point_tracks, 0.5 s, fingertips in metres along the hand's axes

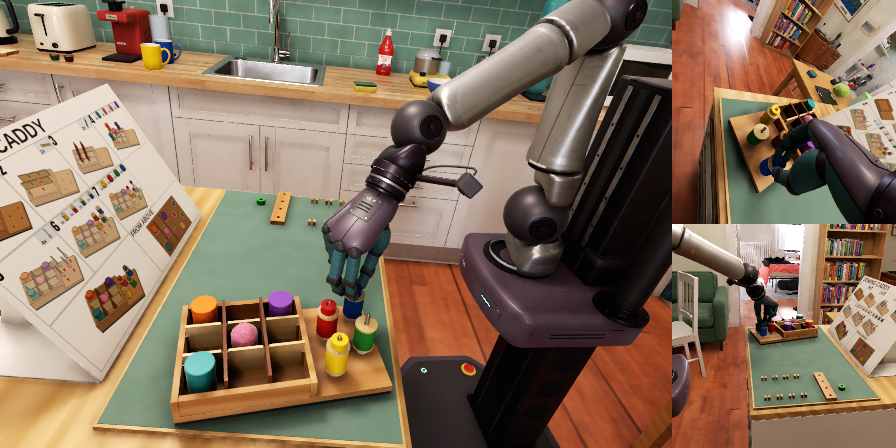R 28 88 567, -10 85 52, -67 33 -66, 13, tips 15 33 124, 24 61 125, 7 61 125, -10 43 56, -22 42 51. Base. Camera 1310, 10 -85 -52
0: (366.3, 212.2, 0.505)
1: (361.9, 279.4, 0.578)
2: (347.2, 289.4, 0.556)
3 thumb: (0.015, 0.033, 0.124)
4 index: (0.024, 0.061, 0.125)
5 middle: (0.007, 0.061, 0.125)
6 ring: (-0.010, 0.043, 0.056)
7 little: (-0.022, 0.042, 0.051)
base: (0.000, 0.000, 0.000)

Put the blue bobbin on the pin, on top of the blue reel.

0: (366.2, 212.4, 0.505)
1: (365.3, 277.2, 0.584)
2: (343.3, 292.2, 0.551)
3 thumb: (0.015, 0.025, 0.124)
4 index: (0.024, 0.069, 0.125)
5 middle: (0.007, 0.069, 0.125)
6 ring: (-0.010, 0.040, 0.061)
7 little: (-0.021, 0.040, 0.055)
